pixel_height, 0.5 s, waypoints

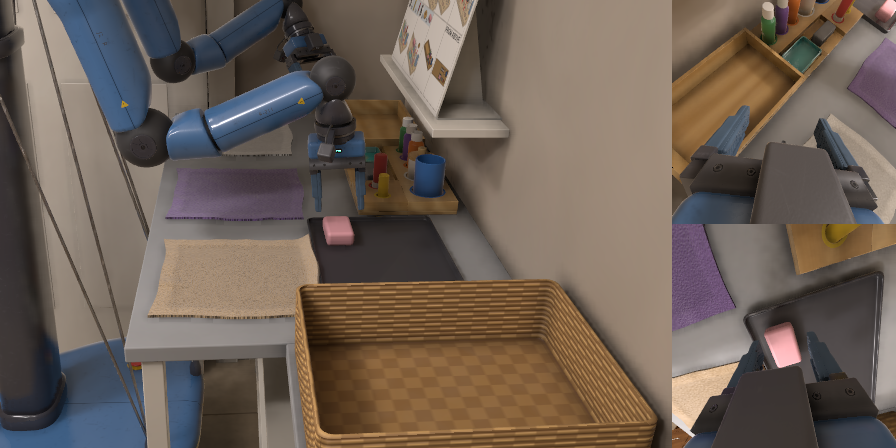R 28 560 1302, 9 99 6, 100 -9 1, 63. L -11 498 1825, 41 74 -53, -79 0 -61, 94. Base. Camera 624, 2 42 91, 100 -4 0

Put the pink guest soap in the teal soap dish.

R338212052493488502502 L322085126 B500500500
